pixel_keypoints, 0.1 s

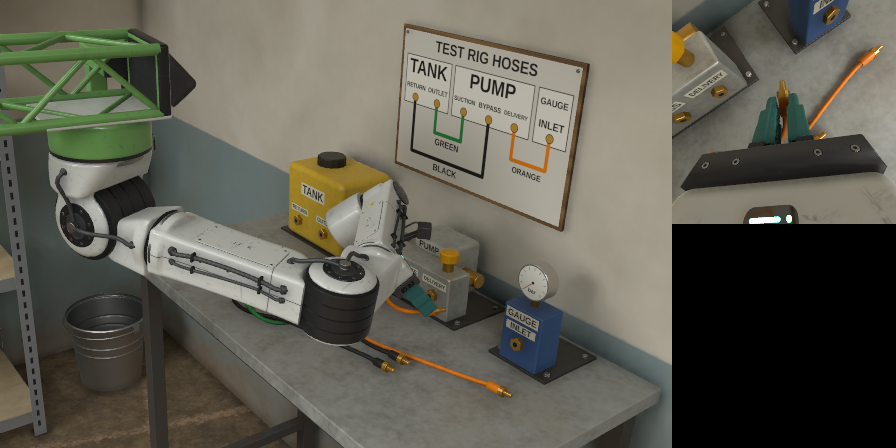R 162 147 1481, 60 67 43, 22 38 -90, 14. Base. Camera 789, 4 -92 -38

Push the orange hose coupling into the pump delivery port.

R539555508571611510576618519 B500500500
